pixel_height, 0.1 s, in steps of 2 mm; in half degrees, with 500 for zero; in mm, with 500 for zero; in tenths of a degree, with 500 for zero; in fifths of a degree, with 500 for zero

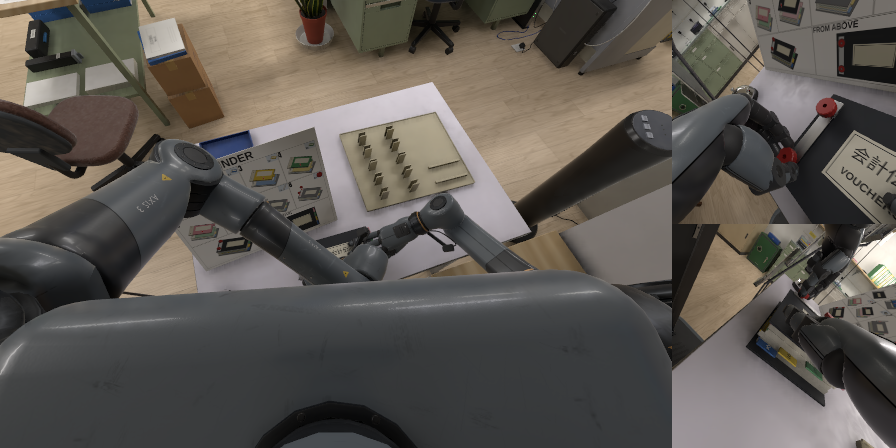R 138 773 227, -24 97 -5, -92 -24 -31, 27, tips 58 103 74, 33 142 98, 6 152 102, -22 144 97. L -42 713 141, 0 100 -1, 100 0 -4, 16, tips 17 -32 123, 25 -64 125, 6 -64 124, -14 -42 56. Base. Head -4 68. Camera 1500, 0 93 38, 100 0 0

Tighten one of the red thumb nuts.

R382251358502501492486t500500500i500498501m500479518r501500500 L319274393500500500487t500499500i500500500r500500500
